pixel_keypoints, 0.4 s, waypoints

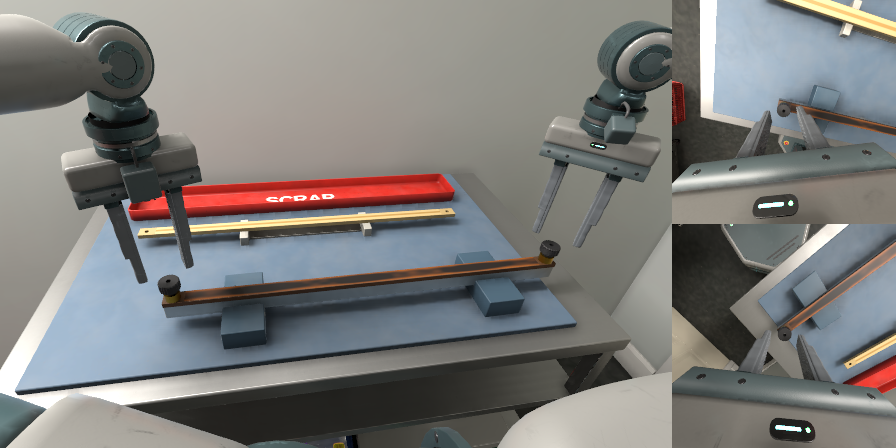R 354 10 615, -4 82 58, -81 -36 46, 48. L -230 53 518, -3 82 58, 85 -29 45, 48. Base. Camera 479, 3 -82 -58

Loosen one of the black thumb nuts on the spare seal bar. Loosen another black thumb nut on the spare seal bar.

R742434534 L311477539358573532307598535 B500500500
